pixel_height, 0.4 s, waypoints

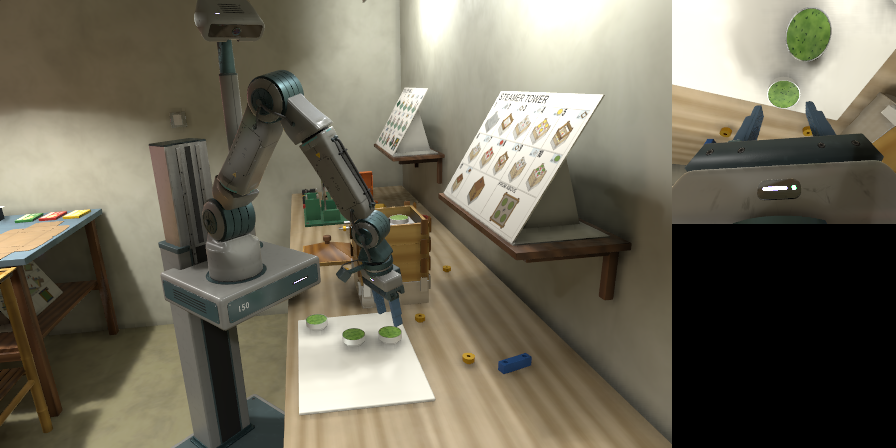R 94 536 992, 16 98 8, -44 0 90, 61. Base. Camera 615, -2 29 96, 100 6 0

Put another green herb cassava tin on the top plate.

R388315074500500500500 B500500500
